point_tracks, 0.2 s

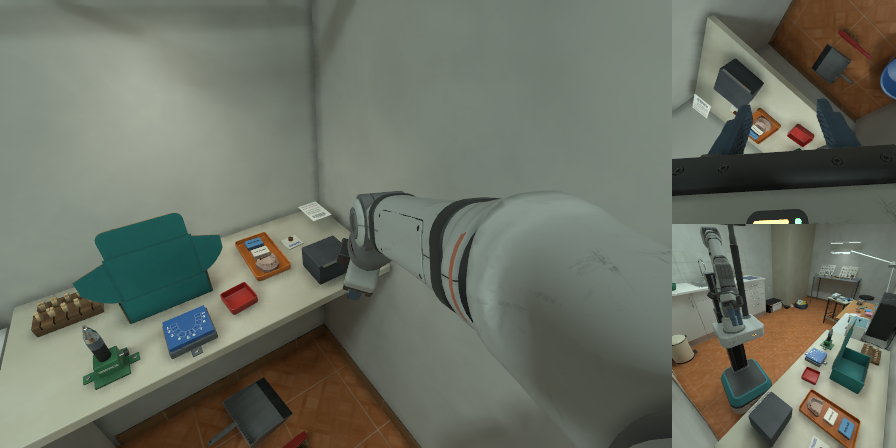R 41 98 602, -8 46 88, -26 85 -46, 65. Base. Camera 693, -1 -83 -56
0: (367.5, 250.7, 0.496)
1: (361.9, 254.9, 0.622)
2: (351.5, 296.7, 0.582)
base: (0.000, 0.000, 0.000)

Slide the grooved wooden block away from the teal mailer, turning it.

0: (362.2, 250.3, 0.499)
1: (358.2, 254.7, 0.625)
2: (347.6, 296.3, 0.586)
base: (0.010, 0.001, 0.062)
